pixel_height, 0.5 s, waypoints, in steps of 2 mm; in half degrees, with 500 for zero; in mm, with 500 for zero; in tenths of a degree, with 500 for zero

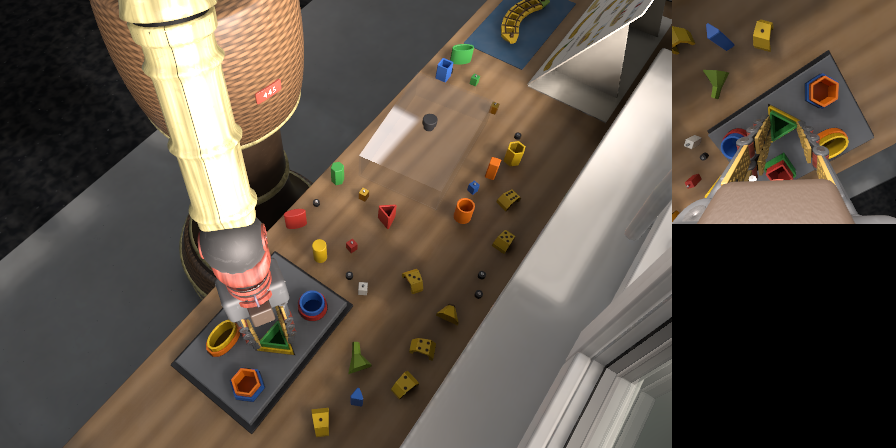R -128 863 314, 4 100 -7, -92 1 -39, 41. Base. Camera 1684, -2 85 52, 100 2 0

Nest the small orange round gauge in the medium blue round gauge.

R269332410498499501511 B500500500
